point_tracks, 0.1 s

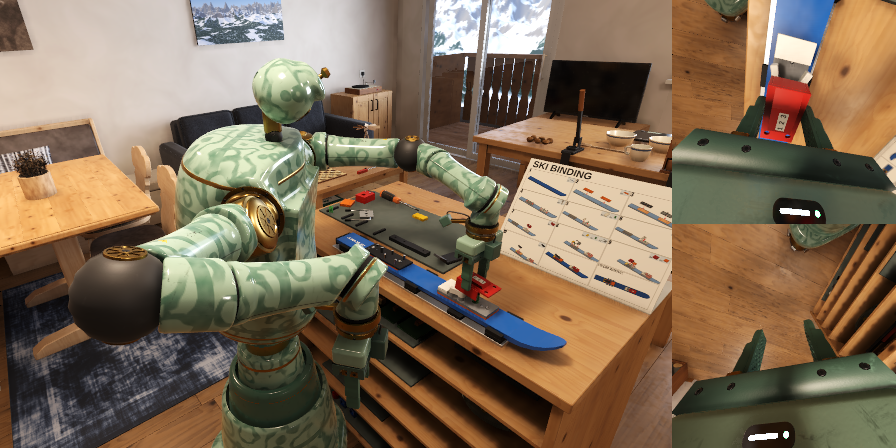R 36 260 660, 4 90 44, 29 -43 85, 54. L 324 132 956, 3 90 44, 79 -29 53, 49. Base. Camera 653, -4 -90 -44
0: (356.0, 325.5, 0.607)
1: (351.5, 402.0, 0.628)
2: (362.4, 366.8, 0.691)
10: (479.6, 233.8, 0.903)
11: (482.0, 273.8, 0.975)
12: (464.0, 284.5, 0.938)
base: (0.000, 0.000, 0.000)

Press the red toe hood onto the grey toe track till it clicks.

0: (356.7, 325.1, 0.606)
1: (352.1, 401.8, 0.628)
2: (363.0, 366.5, 0.691)
10: (479.5, 233.8, 0.904)
11: (480.7, 274.6, 0.973)
12: (465.3, 283.7, 0.941)
